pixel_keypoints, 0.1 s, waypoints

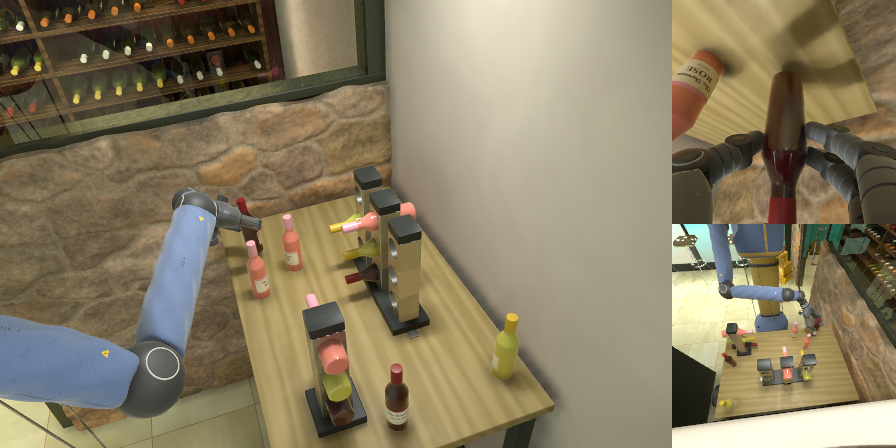R -256 1 1471, 38 19 91, -90 -14 40, 40, tips 0 -31 176, 15 31 178, -15 31 177. Base. Camera 1010, -8 -79 -61

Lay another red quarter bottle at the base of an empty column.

R381458453414473458400477453t500520493i500483495m500485496 B500500500
